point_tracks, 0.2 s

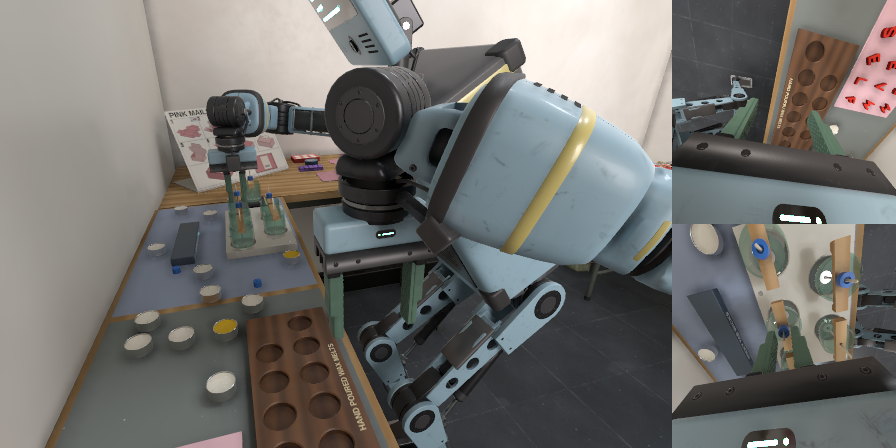R -249 -69 940, 2 92 40, 96 -12 24, 20. L 39 97 391, 2 92 40, -96 12 -24, 70. Base. Camera 408, -2 -92 -40
0: (230.7, 148.6, 0.893)
1: (228.4, 196.7, 0.935)
2: (244.8, 195.0, 0.945)
10: (375.3, 209.1, 0.344)
11: (331.2, 323.3, 0.380)
12: (411.0, 307.8, 0.402)
base: (0.000, 0.000, 0.000)

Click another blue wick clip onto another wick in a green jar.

0: (230.1, 146.1, 0.890)
1: (228.1, 194.4, 0.933)
2: (244.5, 192.7, 0.943)
10: (375.2, 209.1, 0.344)
11: (331.1, 323.3, 0.380)
12: (411.0, 307.8, 0.402)
